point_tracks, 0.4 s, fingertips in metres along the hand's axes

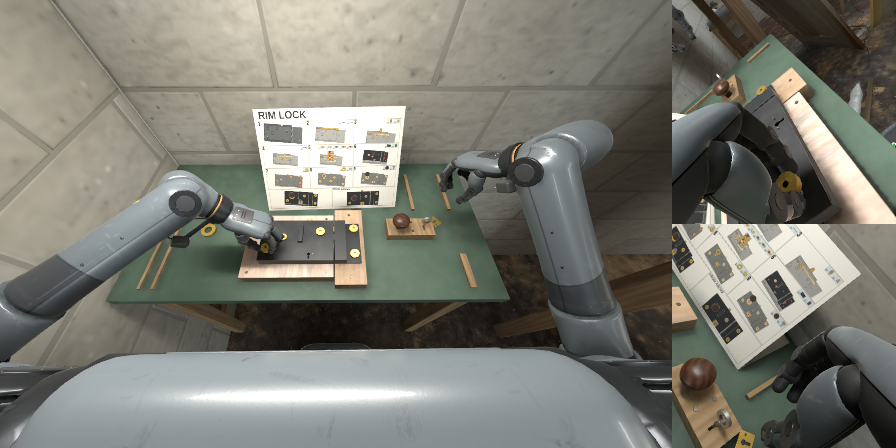R 288 -78 547, 0 54 84, -45 -75 49, 28, tips 17 25 124, 26 69 125, 6 70 124, -13 41 67. L -183 59 574, 2 56 83, -100 0 2, 16, tips 17 -29 124, 25 -62 125, 6 -62 125, -14 -43 56. Base. Camera 1454, 0 -55 -84
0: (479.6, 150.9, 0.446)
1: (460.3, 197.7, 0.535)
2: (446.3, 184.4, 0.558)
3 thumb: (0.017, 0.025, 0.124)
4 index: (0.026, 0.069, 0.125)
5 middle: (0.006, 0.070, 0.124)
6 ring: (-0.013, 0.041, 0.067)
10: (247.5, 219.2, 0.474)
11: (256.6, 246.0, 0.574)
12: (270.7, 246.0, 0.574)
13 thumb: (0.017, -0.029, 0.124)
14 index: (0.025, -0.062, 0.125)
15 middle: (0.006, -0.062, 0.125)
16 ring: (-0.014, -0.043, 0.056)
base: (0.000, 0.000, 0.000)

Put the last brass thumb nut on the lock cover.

0: (479.6, 150.9, 0.446)
1: (460.3, 197.7, 0.535)
2: (446.3, 184.3, 0.558)
5 middle: (0.006, 0.070, 0.125)
6 ring: (-0.013, 0.040, 0.067)
10: (248.8, 221.4, 0.482)
11: (260.4, 247.5, 0.582)
12: (268.6, 247.4, 0.581)
13 thumb: (0.019, -0.043, 0.120)
14 index: (0.024, -0.053, 0.122)
15 middle: (0.006, -0.056, 0.122)
16 ring: (-0.013, -0.043, 0.056)
